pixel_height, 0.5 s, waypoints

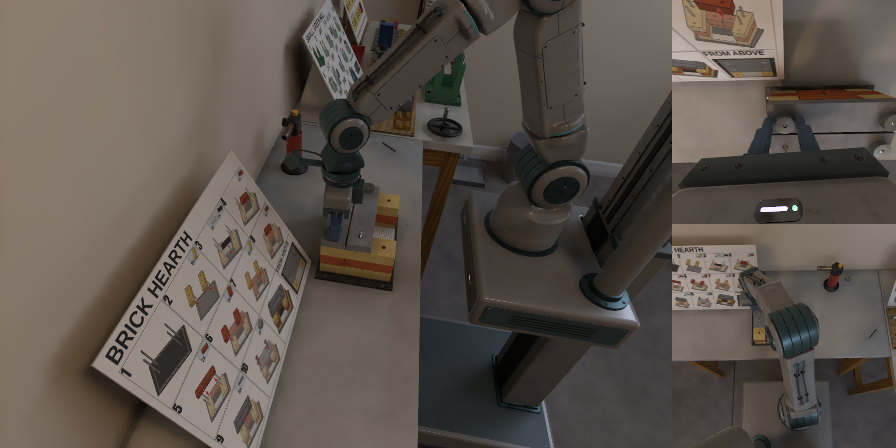R 34 565 599, 0 100 0, 9 0 100, 33. Base. Camera 683, 4 68 73, 100 -6 0

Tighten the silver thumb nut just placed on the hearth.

R335226118500368500500
